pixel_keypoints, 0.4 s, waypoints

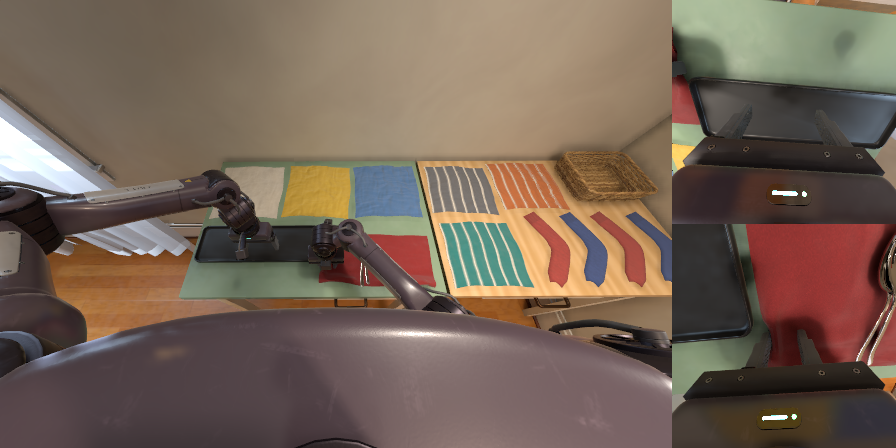R -29 143 788, 2 50 87, 100 -1 -1, 38. L -246 73 737, 0 49 87, -100 0 0, 91. Base. Head 0 60. Camera 1549, 0 -49 -87

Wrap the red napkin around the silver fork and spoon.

R491540504486560503499560503 L412506500 E500499
